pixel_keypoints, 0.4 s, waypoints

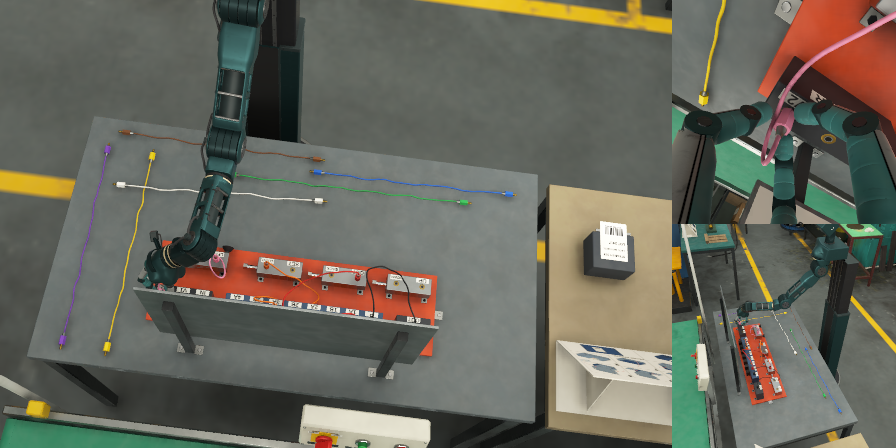R -443 171 1888, -25 60 76, 97 21 15, 25, tips 0 -21 152, 17 10 151, -19 11 153. Base. Camera 1927, 6 -38 -92

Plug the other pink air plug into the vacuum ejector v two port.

R332549498317590493337597494t500498500i510506503m499501500 B500500500
